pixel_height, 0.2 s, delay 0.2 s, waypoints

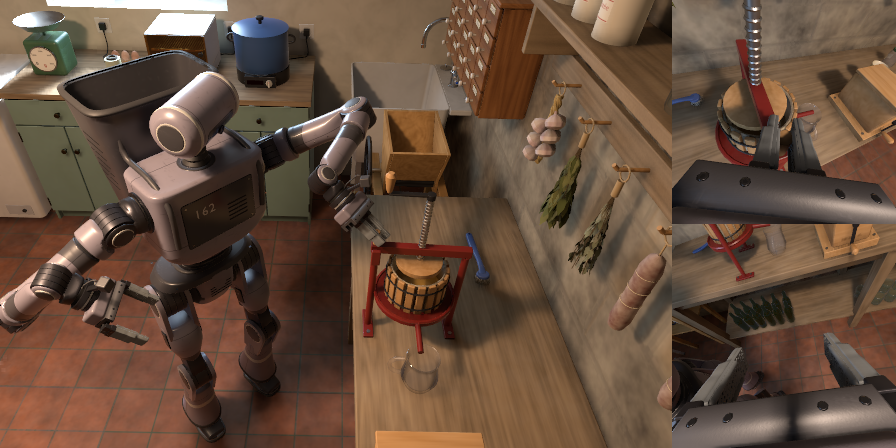R -399 904 700, 74 67 8, 2 10 -99, 94. L 137 852 926, 73 55 -42, -50 0 -86, 16. Camera 1195, 2 66 75, 100 -3 0

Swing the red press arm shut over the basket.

R146318292 L381241343500501500497
